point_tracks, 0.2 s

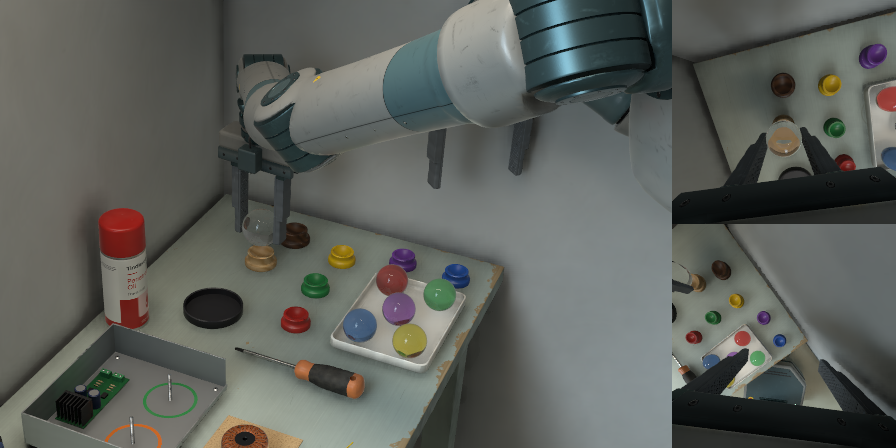R 212 -79 1703, -4 85 52, 93 -16 34, 128. L -120 8 1775, -5 86 51, 88 28 -38, 59. Camera 1784, 5 -85 -52
0: (483.6, 98.9, 1.640)
1: (430.9, 177.9, 1.678)
2: (517.0, 164.0, 1.728)
10: (260.6, 160.9, 1.713)
11: (281.0, 234.9, 1.760)
12: (238.3, 220.9, 1.790)

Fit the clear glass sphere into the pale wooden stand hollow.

0: (483.7, 99.0, 1.640)
1: (430.9, 177.9, 1.677)
2: (517.1, 164.1, 1.728)
10: (261.4, 163.0, 1.717)
11: (278.4, 235.8, 1.766)
12: (241.8, 223.6, 1.792)
